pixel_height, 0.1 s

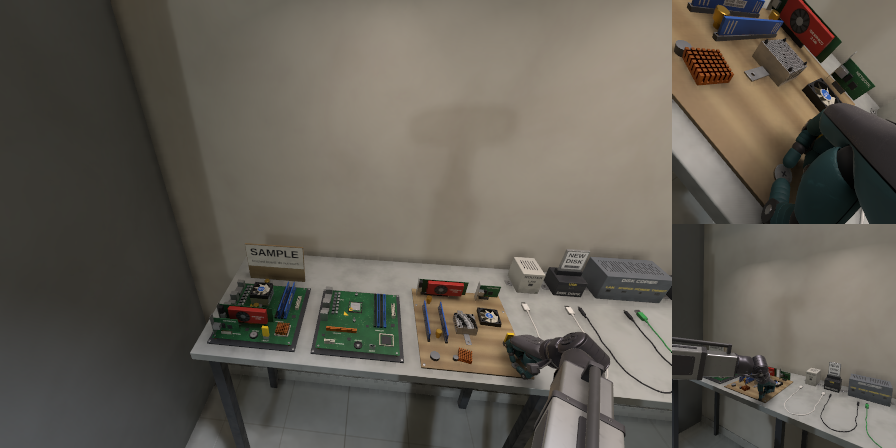R 485 785 549, 0 100 1, -15 -1 99, 0, tips 18 33 104, 19 61 104, 7 33 81, -8 30 73, -17 30 64. Base. Camera 782, 0 52 85, 100 0 0

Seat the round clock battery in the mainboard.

R514366000500500500500t500501499i501497499m500499496r500499496l501500498 B500500500
